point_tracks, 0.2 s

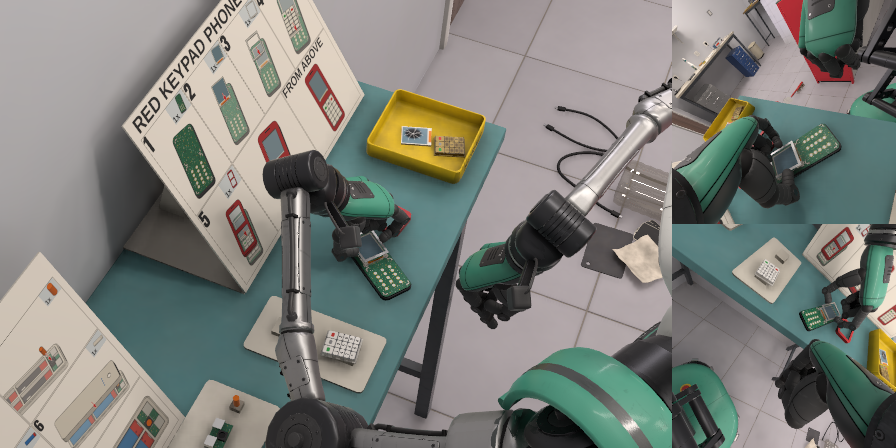R 210 128 1376, 23 70 68, -87 -17 47, 0, tips 21 44 80, 17 48 125, 6 44 74, -10 40 66, -22 38 60. L 45 33 1443, -2 63 77, -86 38 -33, 21, tips 17 -22 107, 17 -71 108, 6 -45 62, -10 -42 56, -22 -42 51. Base. Camera 1164, 2 -62 -78
0: (480.3, 258.6, 1.294)
1: (499.5, 320.7, 1.371)
2: (485.4, 317.6, 1.381)
3: (0.021, 0.044, 0.080)
4: (0.017, 0.048, 0.125)
5: (0.006, 0.044, 0.074)
6: (-0.010, 0.040, 0.066)
7: (-0.022, 0.038, 0.060)
10: (371.0, 190.4, 1.350)
11: (354.7, 252.7, 1.436)
12: (379.6, 241.3, 1.449)
13: (0.017, -0.022, 0.107)
14: (0.017, -0.071, 0.108)
15: (0.006, -0.045, 0.062)
16: (-0.010, -0.042, 0.056)
17: (-0.022, -0.042, 0.051)
base: (0.000, 0.000, 0.000)

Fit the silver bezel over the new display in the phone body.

10: (369.1, 190.7, 1.354)
11: (359.8, 252.1, 1.441)
12: (375.3, 244.6, 1.450)
13: (0.017, -0.028, 0.104)
14: (0.018, -0.064, 0.106)
17: (-0.022, -0.042, 0.050)
